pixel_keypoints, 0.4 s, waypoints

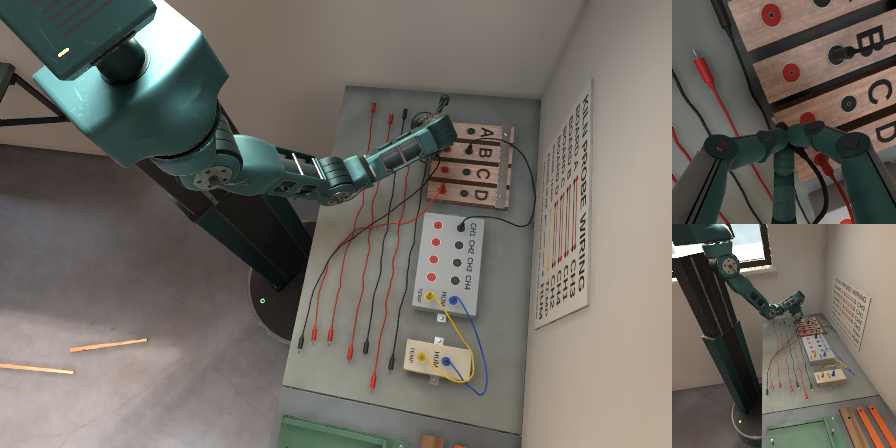R 268 -202 1259, 32 25 92, 48 79 -38, 3, tips 0 -5 150, 10 6 151, -11 6 151. Base. Camera 1247, -14 -33 -93

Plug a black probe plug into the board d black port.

R609371496617415482628425462t500501500i465480466m534480468 B500500500
